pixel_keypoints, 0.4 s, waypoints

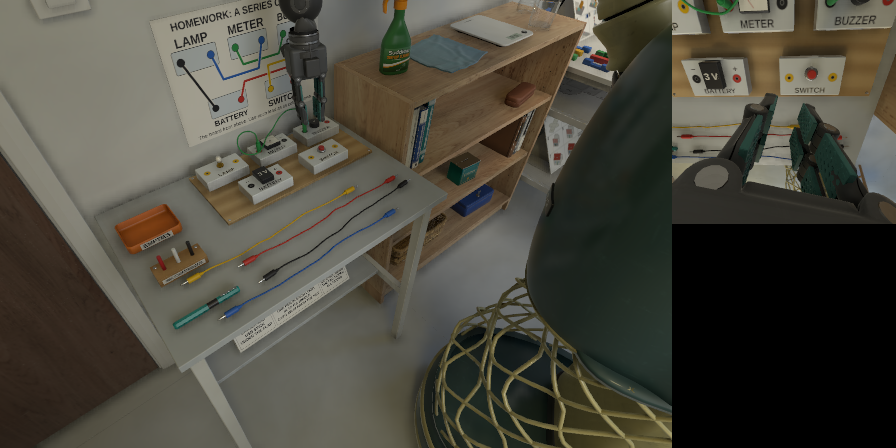R -59 -261 912, 4 78 62, 93 -26 26, 27. Base. Camera 647, 0 -70 -72

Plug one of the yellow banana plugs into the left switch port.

R467265506476351480490339493 B500500500
